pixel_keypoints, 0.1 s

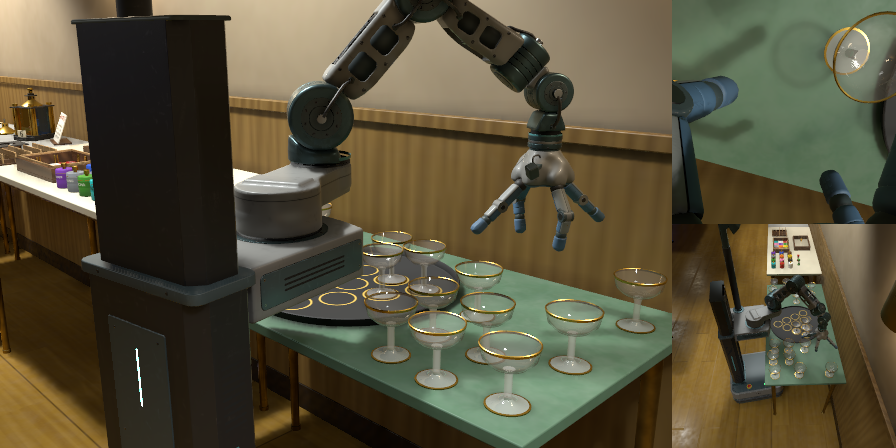R 380 17 1324, 1 97 26, -30 -24 92, 105, tips 0 -62 158, 130 0 132, 0 62 158, -130 0 132. Base. Camera 1227, -2 -97 -26

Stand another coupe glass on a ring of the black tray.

R735423485751533482713505489t500499500i500500500m500501500r500500500 B500500500
